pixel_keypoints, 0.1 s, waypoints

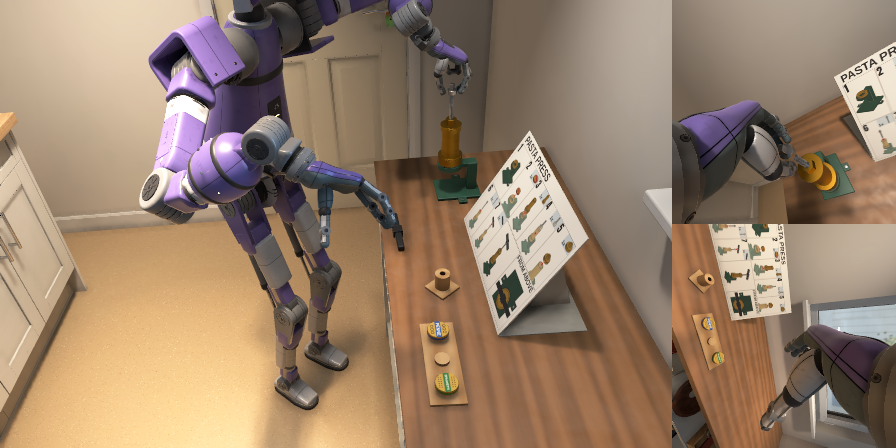R 35 13 1030, 31 95 -9, 93 -28 23, 96, tips 15 -12 123, 21 106 124, 4 106 125, -13 107 122. L 303 -353 1539, 9 78 61, -98 16 -7, 30, tips 15 -24 124, 24 -69 126, 7 -69 125, -9 -40 66. Base. Camera 1014, -9 -79 -61

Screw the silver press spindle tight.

R498414501488524500549496500t500500500 L615232500607299501621296500t500494500i500506500m500506500r500500500 B500500500
